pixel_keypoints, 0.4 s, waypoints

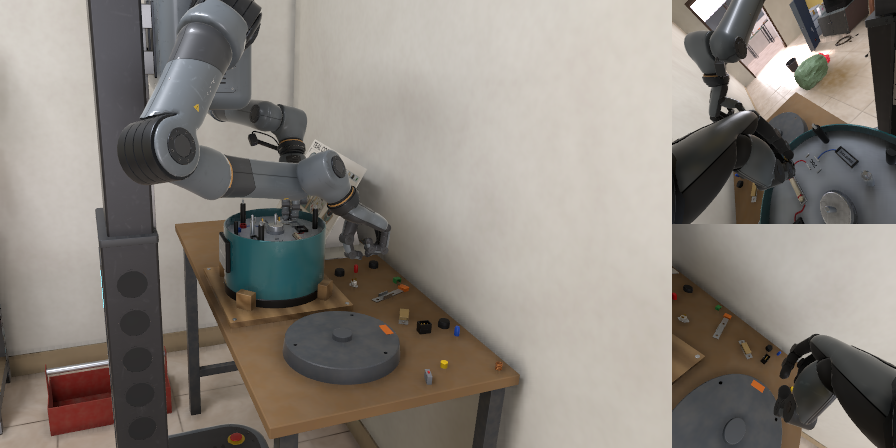R 59 71 1260, -4 94 33, 93 -9 37, 1, tips 17 34 108, 25 59 109, 6 44 75, -13 40 67. L -112 -27 1438, -4 94 33, -23 -33 91, 6, tips 16 -35 124, 24 -56 125, 6 -58 124, -14 -43 57. Base. Camera 682, 5 -94 -33

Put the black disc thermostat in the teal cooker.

R531467500522551499534550501t500500500i500500500m500500500r500500499 L442434503441506501442510505t502487496i499508497m500507497r500500500 B500500500
